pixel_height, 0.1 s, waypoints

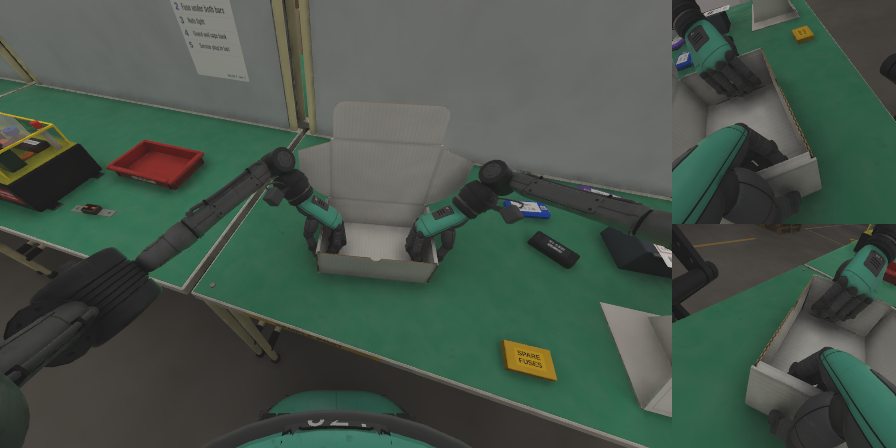R 207 502 300, -1 93 -36, -100 1 6, 7, tips 18 38 121, 23 60 124, 4 60 123, -12 61 121, -28 64 109. L -30 496 320, -9 93 -35, -99 -6 8, 11, tips 17 -34 123, 21 -58 124, 4 -61 124, -12 -62 121, -28 -60 109. Base. Head 0 46. Camera 529, 0 77 63, 100 0 0

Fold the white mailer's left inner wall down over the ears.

R426261024498501501493t501504498i500499500m500499500r500500500l500499500 L322252031499500499489t504464481i499519492m501509497r500506498l500503499 B500500500 E500500
